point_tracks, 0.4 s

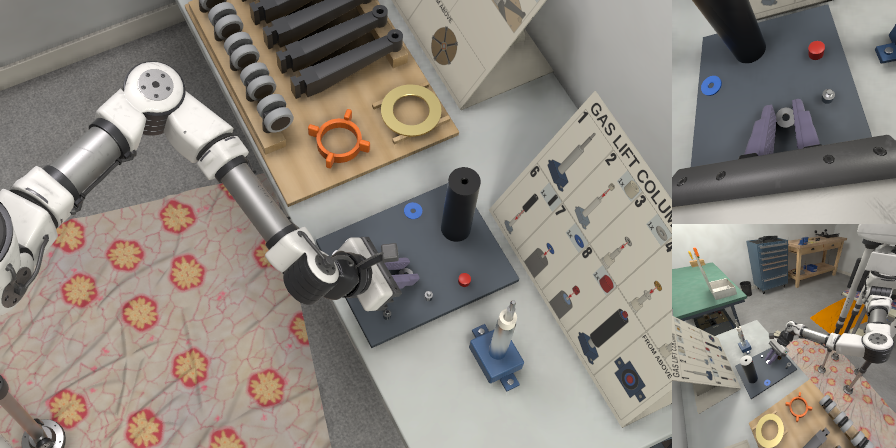R 113 77 1819, 67 0 74, 46 79 -41, 22. Base. Camera 1682, -1 -46 -89
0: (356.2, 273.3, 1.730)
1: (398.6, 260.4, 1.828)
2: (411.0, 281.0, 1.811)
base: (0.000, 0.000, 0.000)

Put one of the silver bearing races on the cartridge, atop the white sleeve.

0: (357.8, 265.7, 1.703)
1: (404.6, 259.6, 1.795)
2: (410.4, 269.9, 1.787)
